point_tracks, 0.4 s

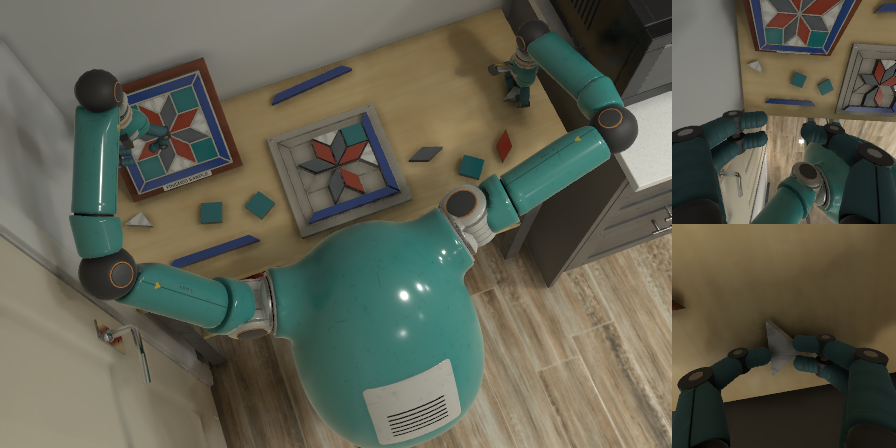R 442 -323 1856, 6 36 93, -15 -92 37, 21, tips 0 -21 129, 12 16 131, -12 17 131. L -373 -134 1453, 6 36 93, 94 -34 7, 32, tips 0 25 129, 12 -24 131, -12 -24 131. Base. Camera 1649, -6 -36 -93
0: (523.2, 64.5, 1.745)
1: (516.7, 98.8, 1.849)
2: (512.7, 84.6, 1.864)
3: (0.000, -0.021, 0.129)
4: (0.012, 0.016, 0.131)
5: (-0.012, 0.017, 0.131)
10: (120.6, 123.8, 1.341)
11: (154.0, 149.0, 1.455)
12: (128.1, 158.1, 1.452)
13: (0.000, 0.025, 0.129)
14: (0.012, -0.024, 0.131)
15: (-0.012, -0.024, 0.131)
base: (0.000, 0.000, 0.000)

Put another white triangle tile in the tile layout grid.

0: (523.8, 61.0, 1.730)
1: (516.4, 93.1, 1.837)
2: (513.9, 84.1, 1.847)
3: (0.000, -0.016, 0.127)
4: (0.012, 0.013, 0.130)
5: (-0.012, 0.014, 0.130)
10: (120.6, 123.7, 1.341)
11: (154.0, 149.0, 1.455)
12: (128.2, 158.0, 1.452)
13: (0.000, 0.025, 0.130)
